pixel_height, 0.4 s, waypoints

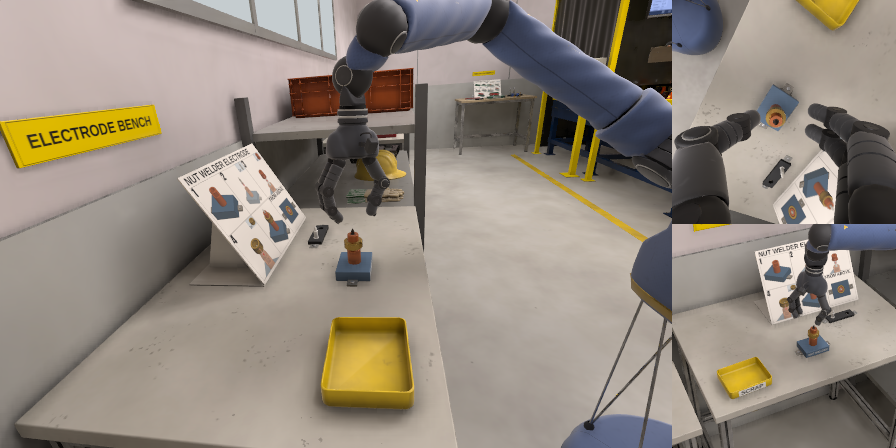R 18 255 695, -5 100 -6, -93 -7 -37, 62, tips 0 -43 177, 15 41 178, -15 41 178. Base. Camera 425, -3 38 92, 100 8 0

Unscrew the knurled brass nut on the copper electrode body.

R348212151506535492501t500500500i500500500m500500500 B500500500
